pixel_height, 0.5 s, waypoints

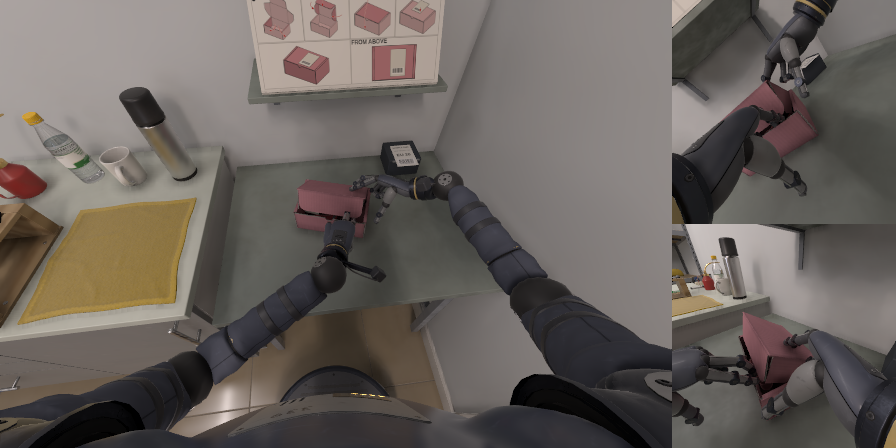R 85 557 477, -65 73 -22, -53 -23 81, 96, tips 15 -12 123, 24 107 124, 7 111 124, -10 40 66, -21 39 60. L 32 607 388, 7 91 41, -17 42 -89, 96, tips 16 12 123, 24 -106 124, 6 -106 125, -10 -41 66, -21 -39 59. Base. Head -3 54. Camera 671, 0 81 59, 100 0 0

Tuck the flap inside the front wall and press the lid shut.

R364205109498499499494t500500500i499498501m497485503r500500500l500500500 L346237073485504503500t500500500i500499500m501498500r500500500l500500500 B500500500 E499500
